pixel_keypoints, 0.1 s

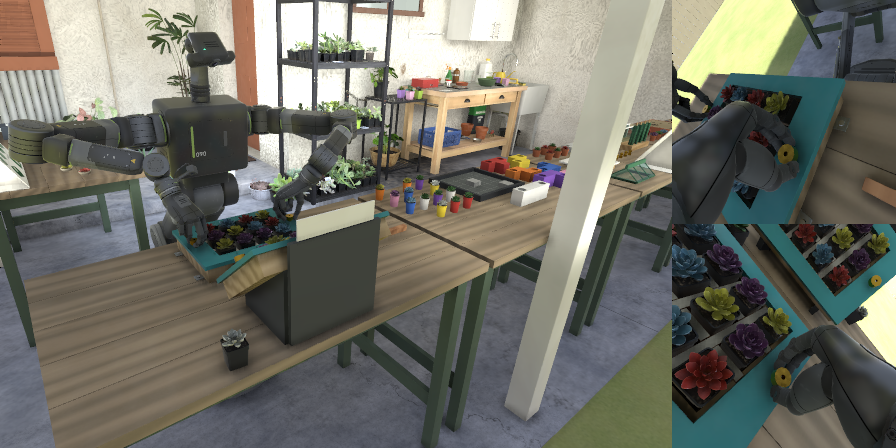R -399 46 1209, -3 91 41, 83 25 -49, 17, tips 14 31 124, 23 63 125, 6 62 125, -10 42 56, -22 42 51. L -149 -26 1383, -3 91 41, 100 4 -1, 17, tips 16 -31 124, 24 -62 125, 6 -63 125, -10 -43 56, -22 -42 51. Base. Camera 627, 3 -91 -41

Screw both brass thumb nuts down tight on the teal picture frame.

R354464499358520499360526500t504518495i499492498m500492497r500500500l501499500 L453433500456488497450485503t501482494i498508497m500508496r500500500l500500500 B500500500
